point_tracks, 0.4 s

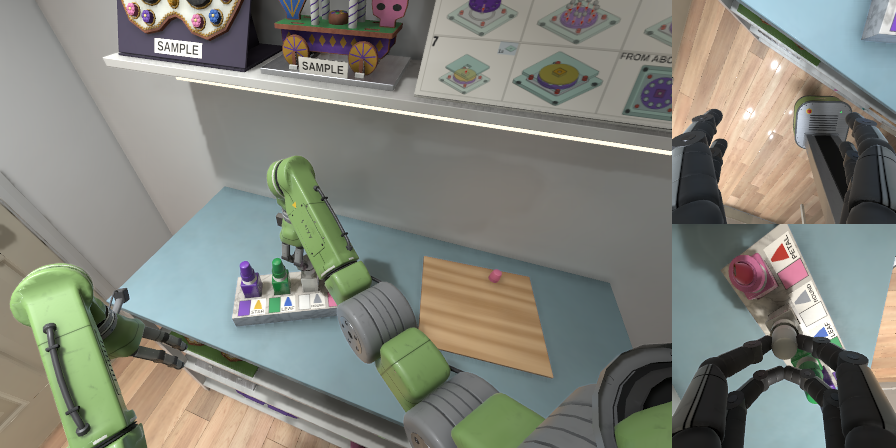R -88 86 754, 0 70 71, -39 66 -64, 19, tips 18 -17 146, 18 18 146, -18 5 142, -18 -5 142. L -391 276 584, 0 71 71, 99 -12 12, 126, tips 18 74 147, 18 -74 147, -18 -74 147, -18 74 147. Base. Head -10 45. Camera 759, 0 -71 -71
0: (296.8, 223.9, 0.668)
1: (304.6, 250.8, 0.766)
2: (297.5, 261.9, 0.741)
3: (0.018, -0.017, 0.146)
4: (0.018, 0.018, 0.146)
5: (-0.018, 0.005, 0.142)
6: (-0.018, -0.005, 0.142)
10: (107.0, 334.5, 0.500)
11: (178.3, 354.2, 0.593)
12: (100.6, 367.2, 0.576)
13: (0.018, 0.074, 0.147)
14: (0.018, -0.074, 0.147)
15: (-0.018, -0.074, 0.147)
16: (-0.018, 0.074, 0.147)
base: (0.000, 0.000, 0.000)
head: (-0.173, 0.784)

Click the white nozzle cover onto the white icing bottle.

0: (297.0, 225.8, 0.673)
1: (303.3, 254.6, 0.766)
2: (299.2, 261.1, 0.751)
3: (0.018, -0.014, 0.145)
4: (0.018, 0.014, 0.144)
5: (-0.018, 0.002, 0.141)
6: (-0.018, -0.003, 0.141)
10: (107.2, 334.5, 0.500)
11: (178.4, 354.1, 0.594)
12: (100.7, 367.1, 0.576)
